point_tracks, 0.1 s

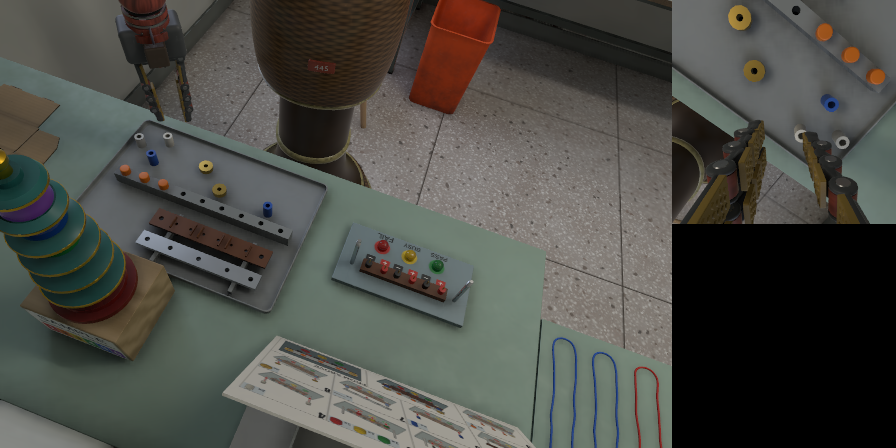R -306 -216 821, -11 52 85, -93 24 -27, 34. Base. Camera 743, 13 -52 -84
0: (155.6, 52.1, 0.719)
1: (185.5, 104.4, 0.828)
2: (155.3, 109.4, 0.813)
base: (0.000, 0.000, 0.000)

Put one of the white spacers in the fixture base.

0: (146.5, 61.7, 0.749)
1: (175.9, 111.3, 0.858)
2: (146.3, 115.1, 0.844)
